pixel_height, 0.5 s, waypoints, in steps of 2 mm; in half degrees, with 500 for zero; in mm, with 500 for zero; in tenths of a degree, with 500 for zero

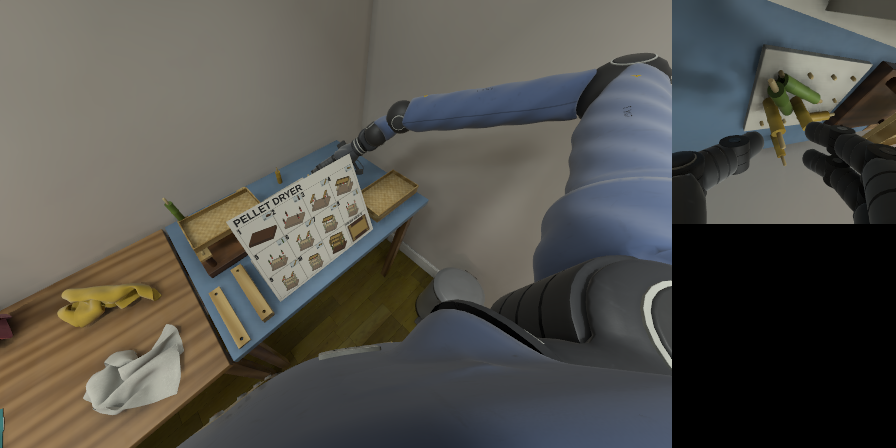R -59 589 693, -72 69 7, -44 -38 -81, 40, tips 0 -32 176, 15 30 178, -15 31 178. Base. Camera 1485, 0 80 60, 100 0 0

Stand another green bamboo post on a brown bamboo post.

R327178437487513516500t500499500i500501500m500500500 B500500500
